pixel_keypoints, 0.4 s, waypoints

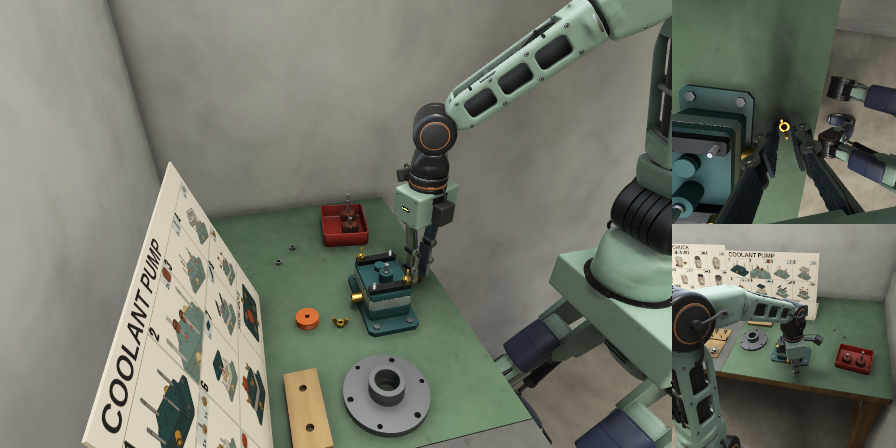R 158 87 767, 2 84 54, 82 -33 48, 18. Base. Camera 522, -2 -84 -54

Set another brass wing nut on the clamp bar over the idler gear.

R586487500576568505584562494 B500500500
